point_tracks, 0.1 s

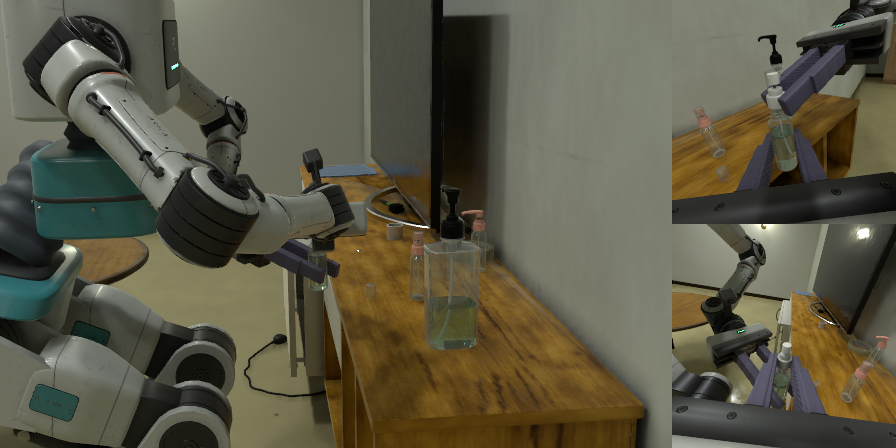R -31 11 1411, -8 11 99, 100 -4 8, 23. L -18 79 1427, 80 37 -48, -57 20 -79, 31. Camera 485, -2 -97 -23
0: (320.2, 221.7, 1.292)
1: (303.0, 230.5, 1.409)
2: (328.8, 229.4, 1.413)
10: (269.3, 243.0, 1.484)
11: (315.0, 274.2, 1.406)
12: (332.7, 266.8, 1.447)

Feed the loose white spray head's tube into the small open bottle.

0: (320.2, 226.2, 1.294)
1: (298.6, 234.9, 1.410)
2: (333.4, 233.3, 1.415)
10: (269.2, 243.0, 1.484)
11: (320.4, 271.9, 1.418)
12: (327.4, 268.9, 1.434)
